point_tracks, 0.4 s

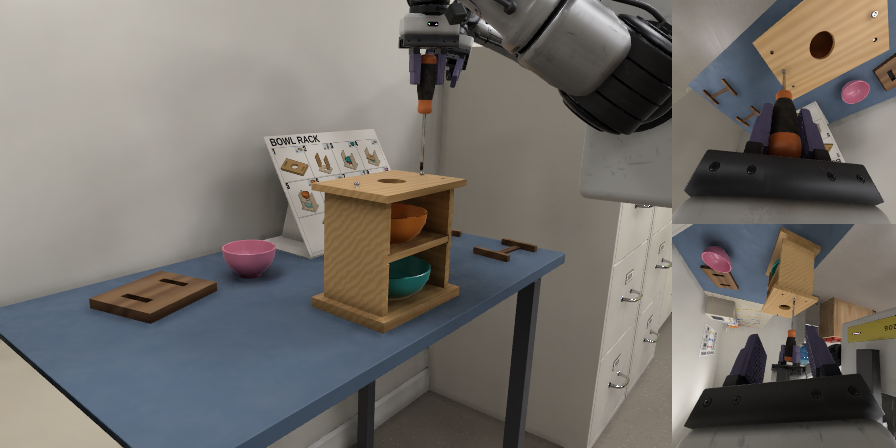R 227 -323 1167, -31 86 -41, 95 27 -17, 50. L 160 -258 952, -1 97 24, -100 0 -8, 29. Base. Camera 368, 1 -97 -24
0: (452.3, 34.2, 1.216)
1: (424.0, 70.2, 1.173)
2: (455.7, 77.4, 1.161)
10: (429.1, 4.2, 0.924)
11: (411.7, 76.5, 0.950)
12: (438.9, 77.0, 0.954)
base: (0.000, 0.000, 0.000)

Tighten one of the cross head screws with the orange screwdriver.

0: (452.3, 34.3, 1.216)
1: (424.0, 70.2, 1.173)
2: (455.7, 77.5, 1.161)
10: (428.5, 4.4, 0.924)
11: (422.5, 76.7, 0.944)
12: (427.4, 77.0, 0.960)
